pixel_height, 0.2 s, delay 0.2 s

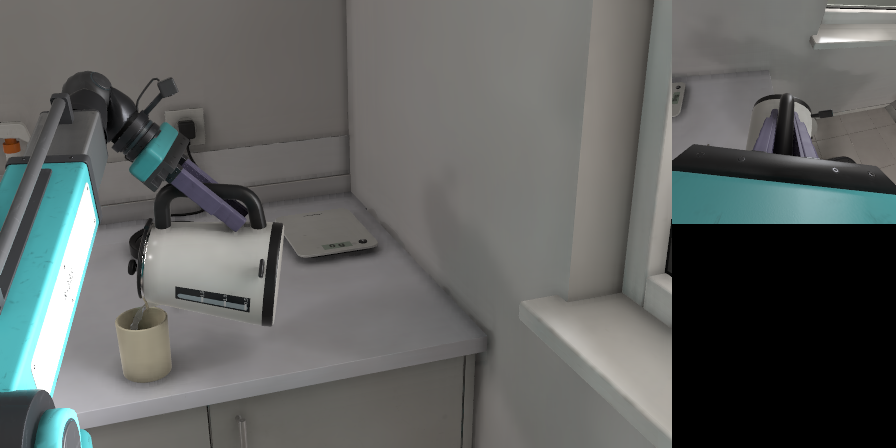R -158 493 1220, 73 68 0, -1 1 -100, 23. Camera 756, -1 38 92, 100 2 0

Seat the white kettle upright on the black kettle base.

R234213267500500499478
